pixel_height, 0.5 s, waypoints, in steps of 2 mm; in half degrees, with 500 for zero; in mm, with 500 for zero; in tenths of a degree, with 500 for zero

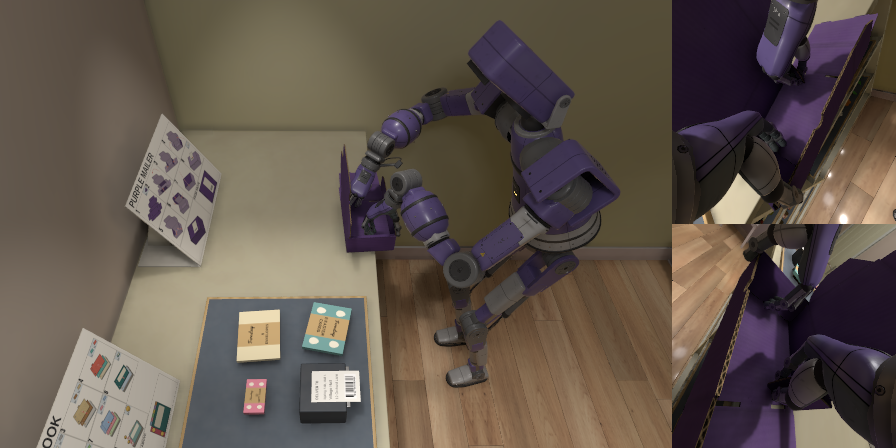R 75 1188 1176, -29 95 12, -37 0 -93, 0, tips 18 36 125, 26 47 124, 3 49 124, -12 49 120. L 168 1162 1025, 23 94 -24, 88 -31 -36, 66, tips 15 -6 124, 21 -87 126, 4 -88 125, -12 -88 121. Base. Camera 2048, 1 74 67, 100 -1 0

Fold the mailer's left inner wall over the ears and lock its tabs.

R354205421502500498500t500531486i494489494m501495498r501499500 L391236441512537508502t500501500i500499500m500499500r499497500 B500500500
